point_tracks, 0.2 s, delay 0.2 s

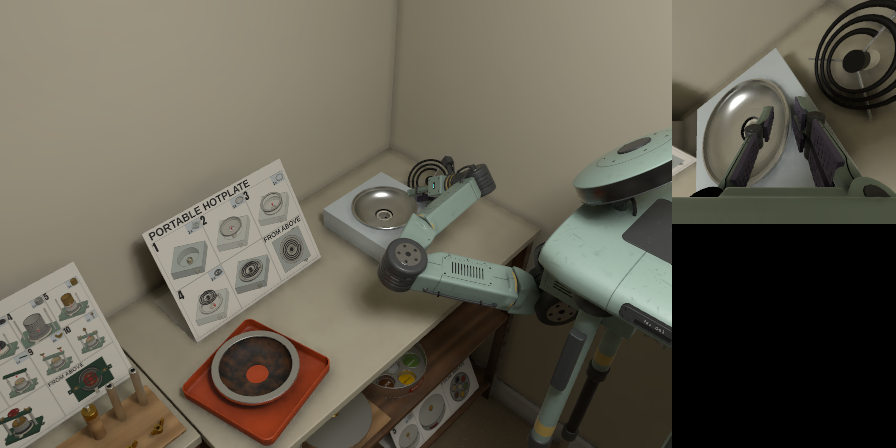R 234 -88 1847, -53 9 85, 85 10 52, 26. Camera 1256, -1 -75 -66
0: (444.9, 186.6, 1.745)
1: (410.5, 191.2, 1.835)
2: (423.1, 193.3, 1.859)

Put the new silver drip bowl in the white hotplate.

0: (443.9, 181.8, 1.709)
1: (407.0, 187.2, 1.794)
2: (421.2, 188.7, 1.822)
